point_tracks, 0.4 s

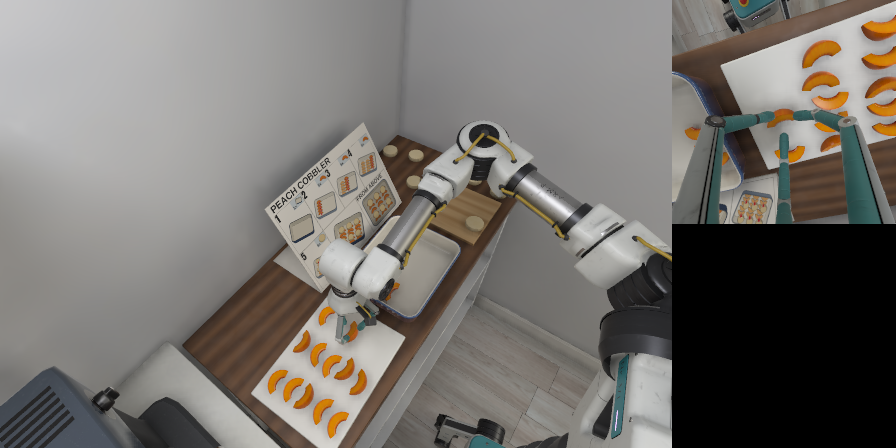R 35 260 989, 7 64 77, -99 14 -2, 33, tips 0 -23 199, 20 11 199, -20 12 199. Base. Camera 989, -7 -63 -77
0: (346.8, 304.6, 0.897)
1: (359.8, 326.1, 0.989)
2: (338.6, 329.2, 0.988)
3: (0.000, -0.023, 0.199)
4: (0.020, 0.011, 0.199)
5: (-0.020, 0.012, 0.199)
base: (0.000, 0.000, 0.000)

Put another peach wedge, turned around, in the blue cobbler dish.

0: (347.4, 307.6, 0.908)
1: (361.0, 328.4, 1.001)
2: (338.2, 331.8, 0.999)
3: (0.000, -0.026, 0.199)
4: (0.022, 0.013, 0.199)
5: (-0.022, 0.013, 0.199)
